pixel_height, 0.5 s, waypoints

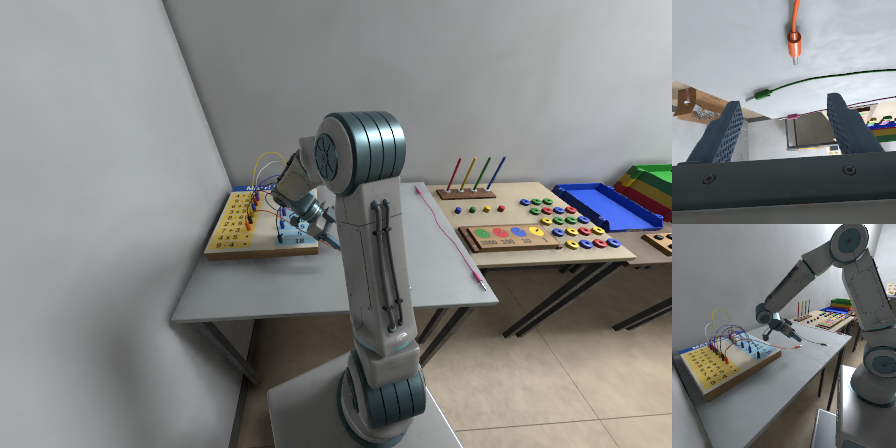R 30 500 469, 72 67 -16, 22 -2 97, 70. Base. Head -23 43. Camera 587, 0 68 73, 100 0 0

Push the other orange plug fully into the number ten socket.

R349242072499499499500 B500500500
